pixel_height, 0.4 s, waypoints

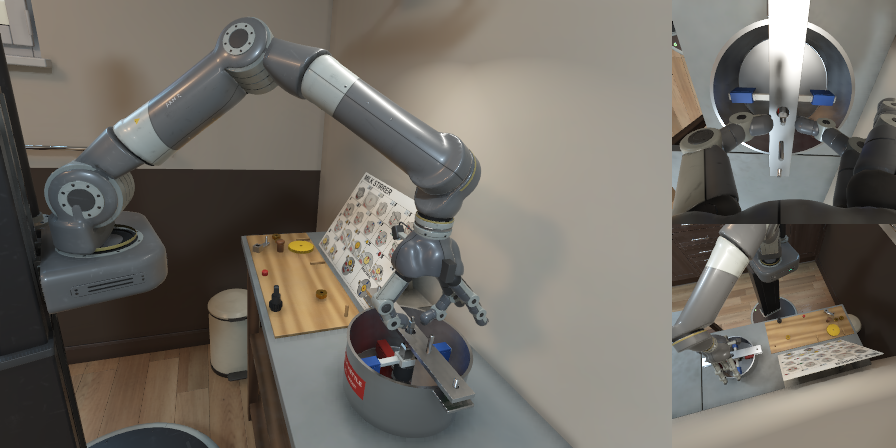R 170 376 529, 0 100 1, 94 -1 33, 26, tips 0 -25 158, 30 121 160, 0 24 160, -30 122 159. Camera 525, 3 36 93, 100 -9 0

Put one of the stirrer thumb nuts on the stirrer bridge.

R414317158500500500501t500500500i500504496m500500500r500502498
